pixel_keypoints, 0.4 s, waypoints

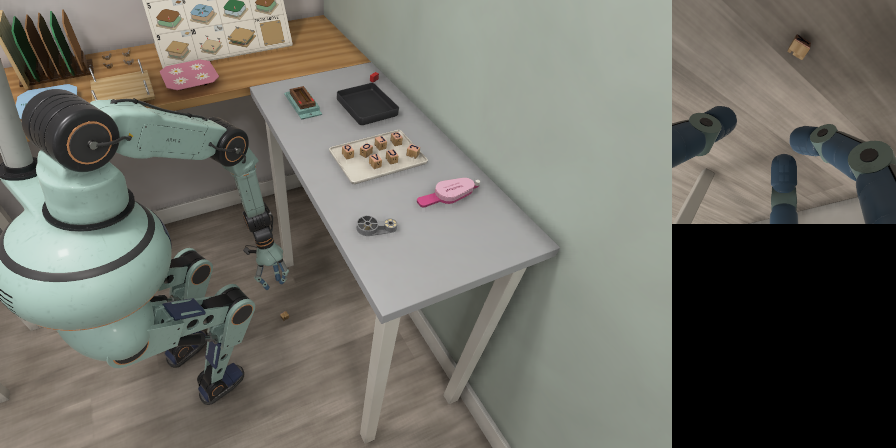R -202 194 1538, 20 84 50, 79 -44 42, 31, tips 0 -43 147, 12 7 147, -11 7 147. Base. Camera 1469, 1 -69 -73

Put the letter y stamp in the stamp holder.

R435566547439609547448600544t500499500i500500500m500500500 B500500500
